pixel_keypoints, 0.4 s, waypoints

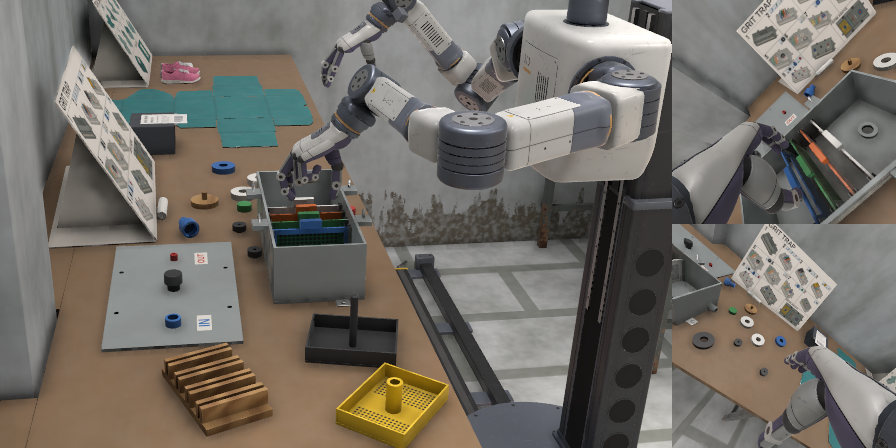R 37 -334 2089, -3 92 40, -98 5 -17, 96, tips 15 -12 123, 21 106 124, 4 106 125, -13 107 122, -28 104 102. L -42 -58 1629, -2 92 39, 100 2 1, 60, tips 15 -10 124, 24 -85 125, 6 -85 125, -10 -41 66, -21 -39 60. Base. Camera 752, 3 -92 -40

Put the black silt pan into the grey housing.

R517209500539285500491287500t500500500i500500500r500500500 L490384442503485441474481447t500487500i500514500m500514500r500500499l500500500 B500500500
